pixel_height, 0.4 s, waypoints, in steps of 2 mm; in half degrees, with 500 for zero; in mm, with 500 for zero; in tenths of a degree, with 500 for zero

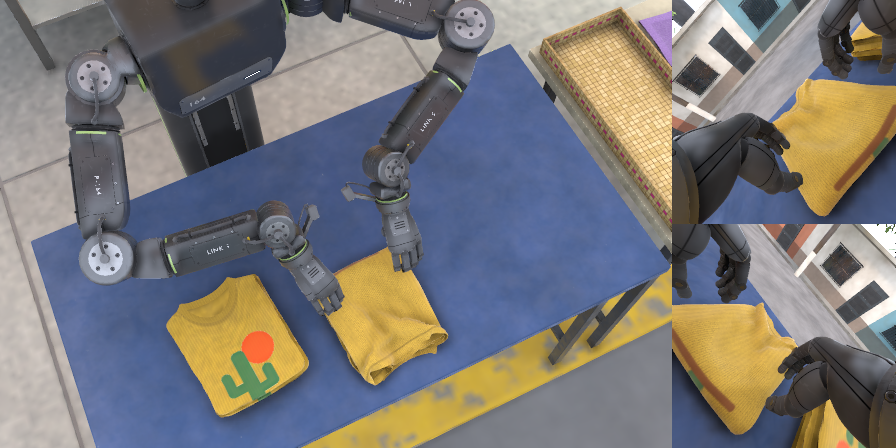R -74 1410 539, 4 100 -4, 69 -6 -72, 33, tips 12 17 105, 17 62 105, 3 62 106, -10 63 102, -23 64 92. L 61 1411 617, 2 100 -6, -28 6 96, 33, tips 13 -16 105, 18 -62 105, 4 -63 106, -11 -63 102, -23 -64 91. Base. Camera 2268, -4 90 44, 100 4 0

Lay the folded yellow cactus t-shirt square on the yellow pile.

R333306403505507505499t500500500i500500500m500500500r500500500l500500500 L398271402507493503501t500500500i500500500m500500500r500500500l500500500 B500500500
